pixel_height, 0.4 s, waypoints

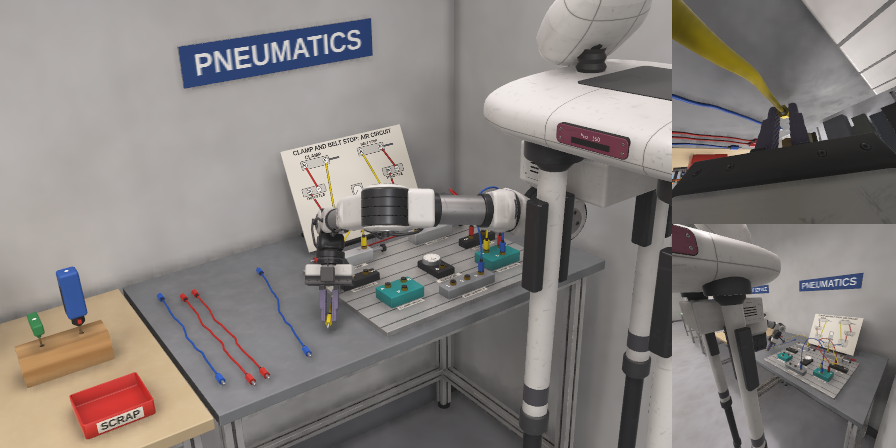R -71 858 1472, -7 84 -54, 99 0 -13, 14. Base. Camera 892, -2 39 92, 100 6 0

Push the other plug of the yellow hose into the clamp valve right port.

R341286098532509495486 B500500500
